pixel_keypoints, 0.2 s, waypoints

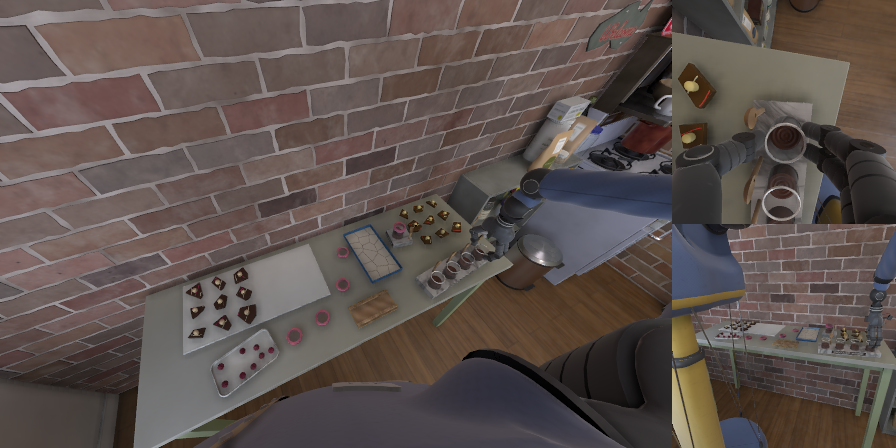R 605 101 973, 5 60 80, 51 67 -54, 45, tips 0 -34 176, 15 32 178, -15 34 178. Base. Camera 883, -1 -65 -76

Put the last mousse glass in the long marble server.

R658510501636525504651545497t500497500i500503500m500503500 B500500500
